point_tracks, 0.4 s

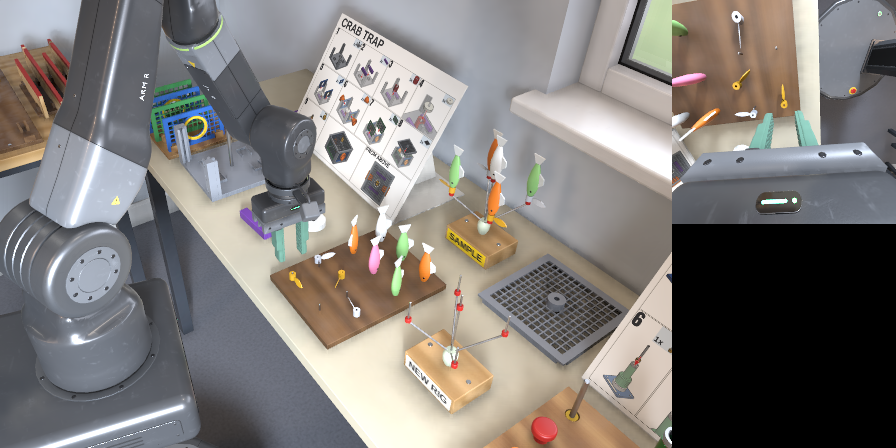R -77 44 1048, -1 77 63, -86 32 -40, 30. Base. Camera 1548, 1 -77 -64
0: (287.0, 192.0, 0.971)
1: (302.8, 243.6, 1.058)
2: (276.6, 253.5, 1.037)
base: (0.000, 0.000, 0.000)

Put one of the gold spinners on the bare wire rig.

0: (288.2, 206.4, 0.986)
1: (302.6, 256.5, 1.071)
2: (279.0, 265.7, 1.053)
